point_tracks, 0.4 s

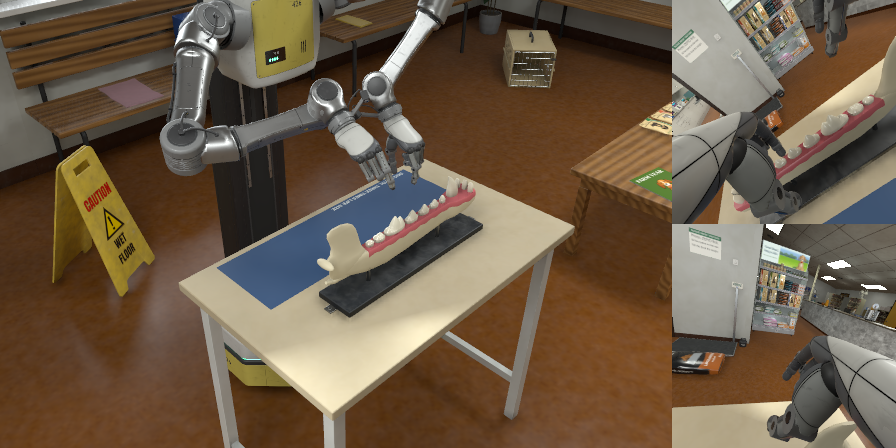R 113 -103 1489, 47 78 42, 27 33 -90, 35, tips 13 15 134, 16 86 136, 7 47 80, -11 44 71. L 175 -129 1687, 4 84 55, -68 -38 63, 36, tips 13 -15 134, 16 -86 136, 7 -47 79, -11 -43 71. Base. Camera 1064, -1 -82 -57
0: (360.7, 134.7, 1.438)
1: (380.4, 175.1, 1.514)
2: (388.5, 181.6, 1.464)
3: (0.013, 0.015, 0.134)
4: (0.016, 0.086, 0.136)
5: (0.007, 0.047, 0.080)
6: (-0.011, 0.044, 0.071)
10: (403.4, 131.0, 1.622)
11: (394.7, 169.7, 1.705)
12: (410.6, 176.9, 1.669)
13: (0.013, -0.015, 0.134)
14: (0.016, -0.086, 0.136)
15: (0.007, -0.047, 0.079)
16: (-0.011, -0.043, 0.071)
base: (0.000, 0.000, 0.000)

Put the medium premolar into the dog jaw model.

0: (361.0, 135.0, 1.437)
1: (380.7, 175.4, 1.513)
2: (388.8, 181.9, 1.463)
4: (0.016, 0.087, 0.135)
10: (397.0, 125.2, 1.629)
11: (388.7, 163.7, 1.713)
12: (404.2, 170.9, 1.677)
14: (0.016, -0.087, 0.136)
15: (0.007, -0.047, 0.080)
